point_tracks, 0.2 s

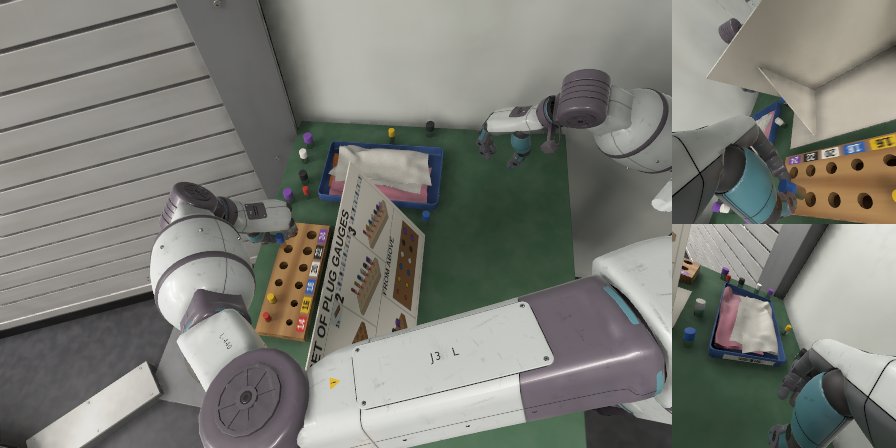R 383 -156 1053, 15 52 84, -74 -51 44, 36, tips 21 29 154, 30 86 154, 6 86 154. L -126 25 1002, 8 31 95, -93 36 -3, 3, tips 22 -41 152, 26 -72 155, 9 -55 78. Base. Camera 945, -14 -52 -84
0: (508.6, 119.4, 0.951)
1: (510.5, 161.5, 1.040)
2: (488.8, 150.7, 1.065)
3: (0.021, 0.029, 0.154)
4: (0.030, 0.086, 0.154)
5: (0.006, 0.086, 0.154)
10: (265.9, 216.7, 0.888)
11: (273.6, 236.0, 1.001)
12: (283.1, 232.4, 1.002)
13: (0.022, -0.041, 0.152)
14: (0.026, -0.072, 0.155)
15: (0.009, -0.055, 0.078)
base: (0.000, 0.000, 0.000)

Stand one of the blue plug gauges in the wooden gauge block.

0: (508.7, 119.5, 0.952)
1: (510.6, 161.5, 1.040)
2: (488.9, 150.7, 1.065)
3: (0.022, 0.029, 0.153)
4: (0.030, 0.086, 0.155)
5: (0.006, 0.086, 0.155)
10: (260.3, 237.7, 0.872)
11: (269.2, 254.8, 0.985)
12: (277.7, 251.4, 0.986)
13: (0.027, -0.062, 0.145)
14: (0.028, -0.051, 0.146)
15: (0.009, -0.055, 0.079)
